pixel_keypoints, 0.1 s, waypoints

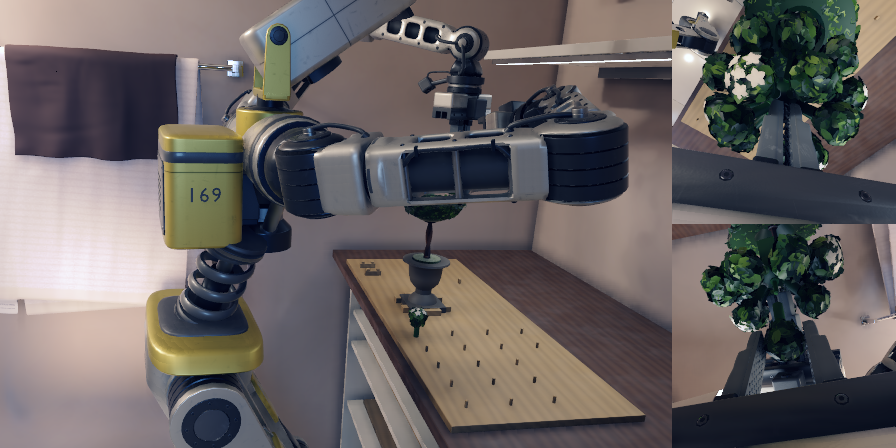R 259 -145 1033, -37 10 92, -93 1 -37, 35. L 233 -128 1103, -6 97 24, 81 -10 58, 4. Base. Camera 1255, 6 -97 -25

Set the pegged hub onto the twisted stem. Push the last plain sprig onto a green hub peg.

R683374512650389509628387511 L626305500622399498616400501 B500500500
